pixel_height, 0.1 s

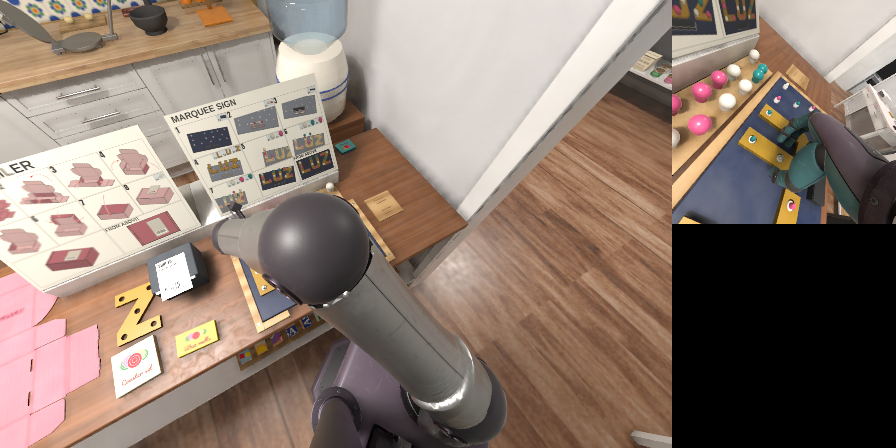R -125 659 316, 1 100 1, 86 -2 51, 39, tips 15 18 124, 24 73 126, 6 73 126, -10 43 56, -22 42 51. Base. Camera 717, 0 86 51, 100 0 0

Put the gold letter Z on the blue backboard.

R271249088500467500499t501501500i500500500m500499500r500498507l501498506 B500500500
